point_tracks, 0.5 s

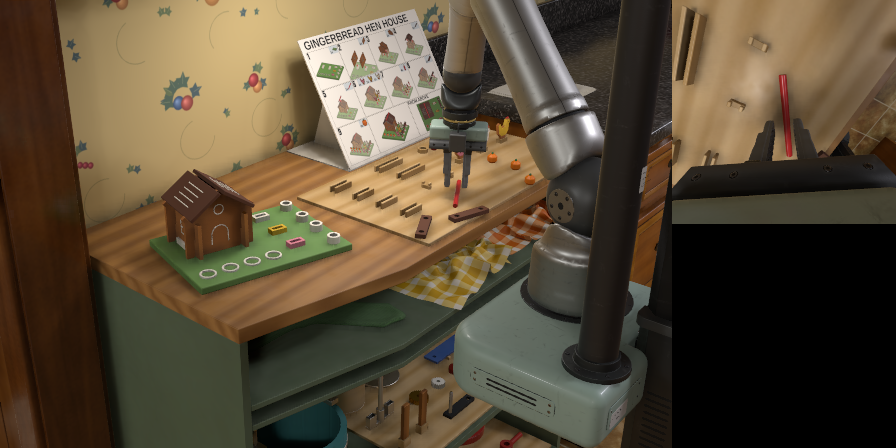R 242 -87 1841, 0 90 43, 98 7 -16, 24. Base. Camera 748, -1 -90 -43
0: (458.3, 122.8, 1.790)
1: (444.2, 178.9, 1.845)
2: (466.1, 180.3, 1.838)
base: (0.000, 0.000, 0.000)

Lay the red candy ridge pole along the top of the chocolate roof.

0: (459.6, 132.3, 1.798)
1: (445.5, 187.8, 1.853)
2: (467.3, 189.3, 1.846)
